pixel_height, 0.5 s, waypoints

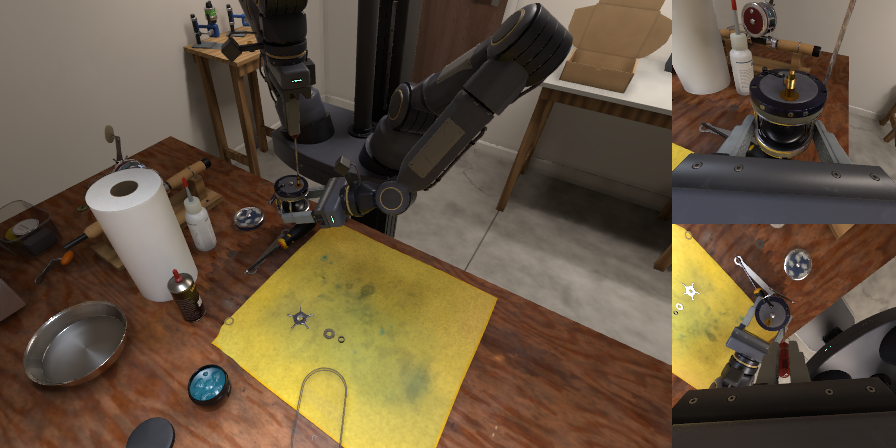R -82 346 634, 0 100 0, -35 0 94, 11. L -89 522 606, -91 34 25, 27 0 96, 69. Base. Camera 594, 0 69 73, 100 0 0

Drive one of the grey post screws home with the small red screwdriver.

R293125248500363500489 L294205073500500500490 B500500500
